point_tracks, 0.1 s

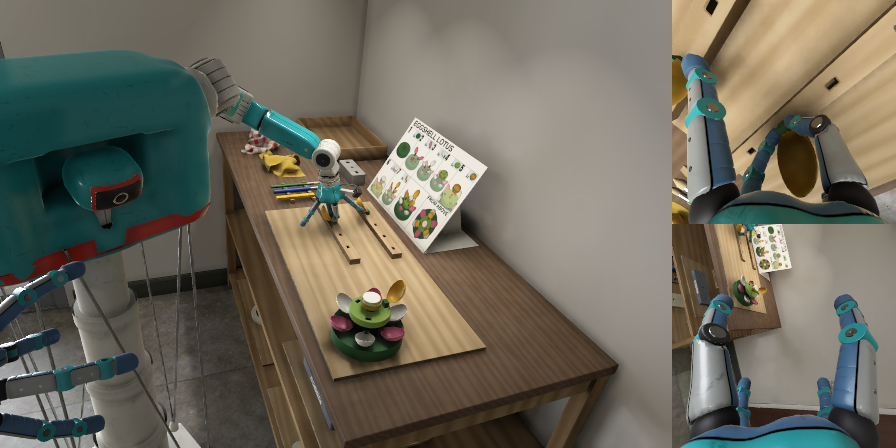R -232 114 442, 61 -12 78, 79 1 -61, 126, tips 0 -73 123, 72 0 123, 0 72 123, -72 0 123. L -8 -15 1455, 9 83 55, 31 50 -81, 9, tips 0 10 123, 91 0 113, 0 -13 123, -94 0 110. Base. Camera 769, 8 -86 -51
0: (-89.2, 402.5, 0.348)
1: (47.2, 336.3, 0.487)
2: (122.6, 362.9, 0.397)
3: (0.000, -0.073, 0.123)
4: (0.072, 0.000, 0.123)
5: (0.000, 0.072, 0.123)
6: (-0.072, 0.000, 0.123)
10: (328.6, 183.2, 1.389)
11: (334.0, 220.5, 1.443)
12: (331.0, 215.7, 1.467)
13: (0.000, 0.010, 0.123)
14: (0.091, 0.000, 0.113)
15: (0.000, -0.013, 0.123)
16: (-0.094, 0.000, 0.110)
base: (0.000, 0.000, 0.000)

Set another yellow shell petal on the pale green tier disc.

0: (-89.4, 402.5, 0.348)
1: (47.1, 336.3, 0.487)
2: (122.5, 362.9, 0.397)
10: (328.9, 181.0, 1.385)
11: (333.7, 217.8, 1.443)
12: (331.7, 214.5, 1.459)
13: (0.000, -0.010, 0.109)
14: (0.087, 0.000, 0.116)
15: (0.000, 0.013, 0.104)
16: (-0.089, 0.000, 0.114)
